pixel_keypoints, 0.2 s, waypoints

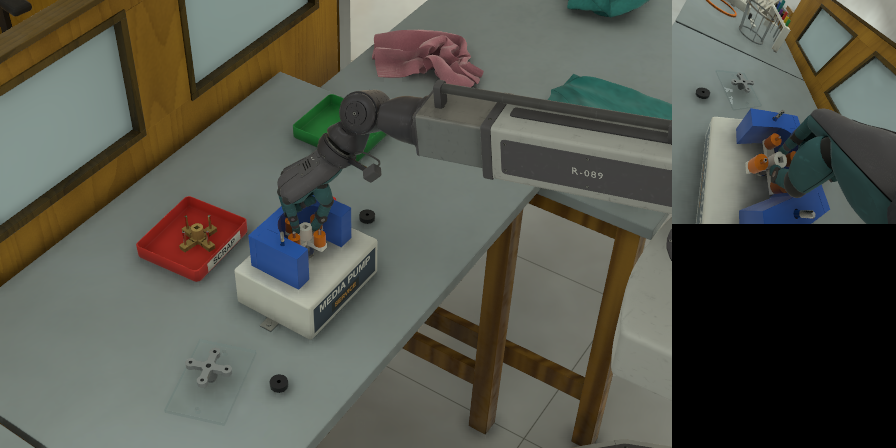R -52 3 1771, 2 74 68, -97 19 -18, 1, tips 16 31 122, 16 62 122, 7 33 70, -8 29 64, -17 31 57. Base. Camera 1337, -2 -74 -67

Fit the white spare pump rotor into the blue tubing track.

R465423503473504502464507503t501517494i502485496m500500501r500500499l501500501 B500500500
